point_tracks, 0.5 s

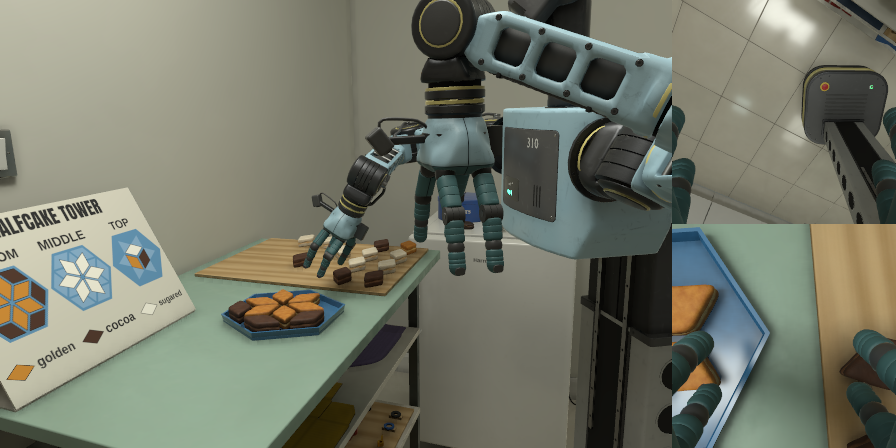R -23 82 1214, -40 83 40, 45 -20 87, 81, tips 19 -49 131, 19 49 131, -19 49 131, -19 -49 131. L 126 21 583, 4 98 21, -12 -21 97, 112, tips 19 66 131, 19 -66 131, -19 -66 131, -19 66 131. Base. Camera 419, -4 -98 -21
0: (346.5, 215.2, 1.166)
1: (313.6, 266.3, 1.170)
2: (334.6, 254.3, 1.258)
3: (0.019, -0.049, 0.131)
4: (0.019, 0.049, 0.131)
5: (-0.019, 0.049, 0.131)
6: (-0.019, -0.049, 0.131)
10: (453.4, 128.9, 0.557)
11: (434.7, 229.3, 0.647)
12: (475.5, 259.5, 0.519)
13: (0.019, 0.066, 0.131)
14: (0.019, -0.066, 0.131)
15: (-0.019, -0.066, 0.131)
16: (-0.019, 0.066, 0.131)
base: (0.000, 0.000, 0.000)

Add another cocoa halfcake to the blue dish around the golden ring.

0: (357.2, 213.2, 1.262)
1: (328.9, 262.2, 1.252)
2: (340.7, 250.4, 1.348)
4: (0.019, 0.050, 0.131)
5: (-0.019, 0.048, 0.131)
6: (-0.019, -0.048, 0.131)
10: (453.5, 128.7, 0.558)
11: (434.7, 229.2, 0.647)
12: (475.5, 259.2, 0.519)
